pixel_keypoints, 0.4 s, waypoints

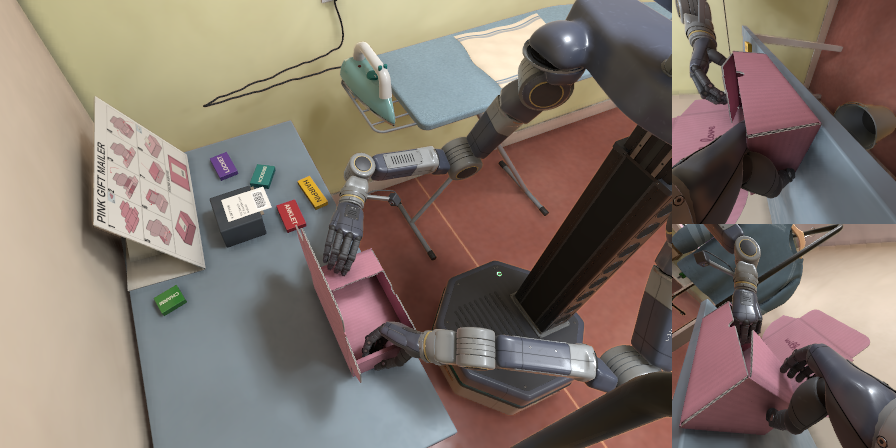R 12 92 1007, -32 92 21, 5 24 -97, 54, tips 15 12 124, 21 81 125, 4 81 125, -12 81 122, -27 84 109. L 87 292 936, -60 70 39, 43 69 -59, 4, tips 15 -35 124, 17 -53 124, 4 -54 125, -12 -54 121, -29 -52 109. Base. Camera 954, -3 -58 -81

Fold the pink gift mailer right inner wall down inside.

R526501480502553495507578509t500500500i500500500l500500500 L576653508541709508537698504t502467483i503518492m501508496r500502499l500501500
